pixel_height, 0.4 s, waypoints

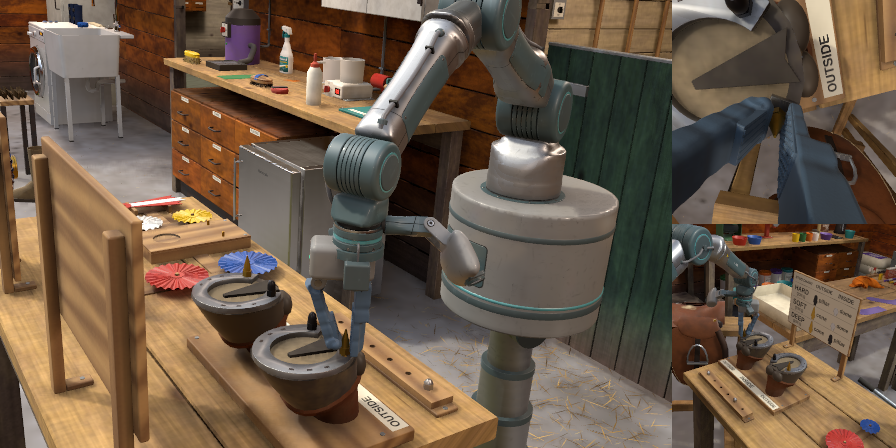R 46 485 884, 0 100 1, 100 0 1, 11. Base. Camera 622, 2 34 94, 100 -5 0

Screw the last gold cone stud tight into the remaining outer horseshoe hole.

R346345136499611501496 B500500500
